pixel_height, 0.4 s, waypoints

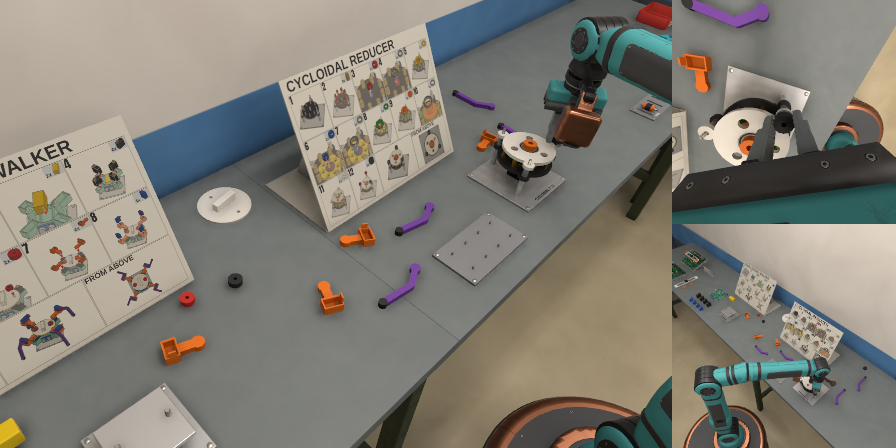R 534 635 975, 1 100 0, 97 -1 -25, 24. Base. Camera 741, 5 69 72, 100 -7 0

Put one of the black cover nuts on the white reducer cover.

R557137106501617500476 B500500500
